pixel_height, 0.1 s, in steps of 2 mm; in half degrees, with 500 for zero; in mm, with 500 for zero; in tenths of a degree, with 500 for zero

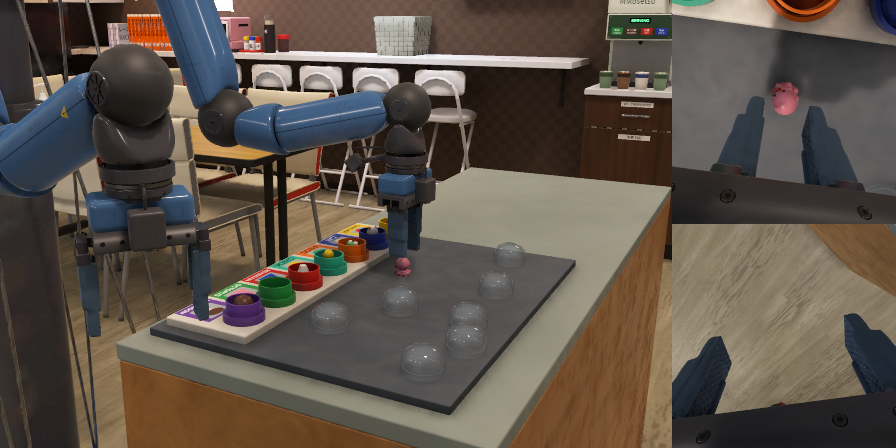R -188 287 701, 0 100 0, 93 0 38, 94. L 109 365 1170, 1 100 0, 55 -1 84, 34. Base. Camera 1226, 0 27 96, 100 1 0

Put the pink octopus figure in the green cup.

R147311470 L403252425499500501500 B500500500
